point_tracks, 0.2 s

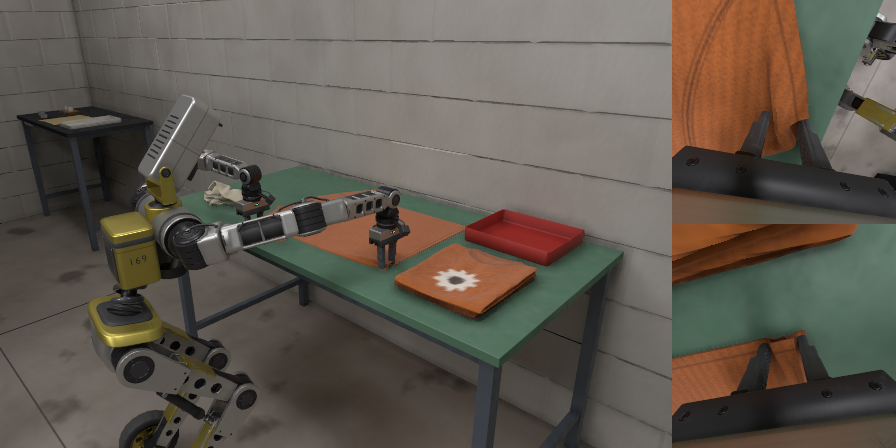R 155 117 1587, 3 93 37, -72 27 -64, 36. L -288 26 1849, 2 93 36, -72 27 -64, 36. Base. Camera 1506, -2 -93 -36
0: (386.1, 224.8, 1.543)
1: (391.6, 258.3, 1.605)
2: (379.6, 264.2, 1.569)
10: (251.4, 198.3, 1.805)
11: (247.5, 232.4, 1.830)
12: (260.5, 228.1, 1.867)
base: (0.000, 0.000, 0.000)

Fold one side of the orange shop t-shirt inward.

0: (386.2, 225.4, 1.544)
1: (391.6, 258.9, 1.606)
2: (379.6, 264.7, 1.570)
10: (251.5, 198.8, 1.806)
11: (247.6, 232.9, 1.832)
12: (260.6, 228.5, 1.868)
